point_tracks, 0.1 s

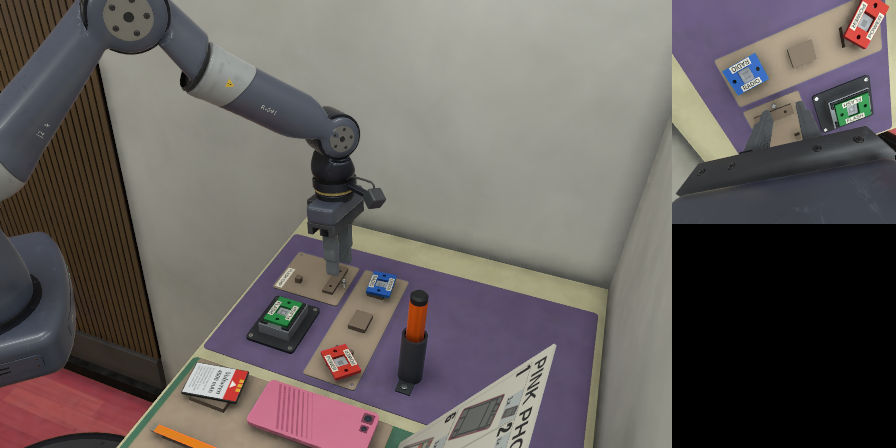R 5 63 1041, 5 90 43, -46 40 -79, 36. Base. Camera 714, 1 -82 -57
0: (334.4, 194.4, 0.990)
1: (345.6, 253.3, 1.063)
2: (330.5, 268.3, 1.019)
base: (0.000, 0.000, 0.000)

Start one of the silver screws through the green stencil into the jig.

0: (343.6, 204.0, 0.986)
1: (349.7, 254.9, 1.074)
2: (336.0, 273.3, 1.032)
